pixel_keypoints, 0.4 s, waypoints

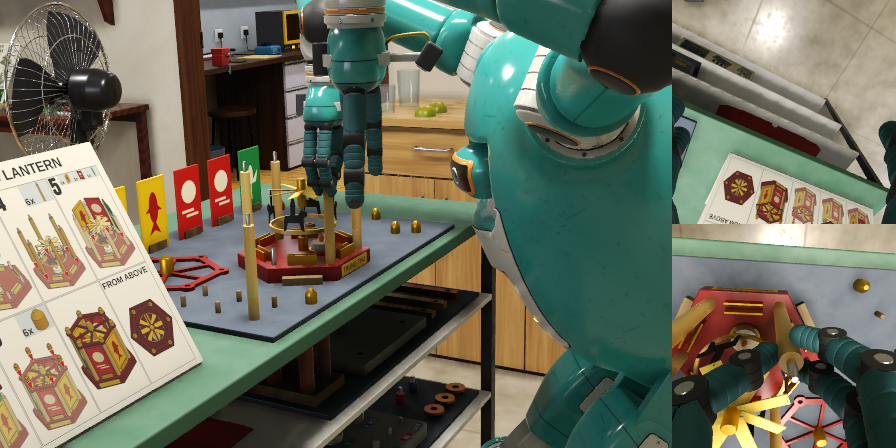R -12 -58 1359, 1 98 20, -39 19 -90, 3, tips 0 -11 145, 12 12 147, -12 6 146. L 24 -48 921, 4 97 25, -9 25 -96, 126, tips 0 75 145, 12 -74 147, -12 -74 147. Base. Camera 445, -4 -97 -26

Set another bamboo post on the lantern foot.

R489317500t500499500i500501500m500501500 L519246500 B500500500
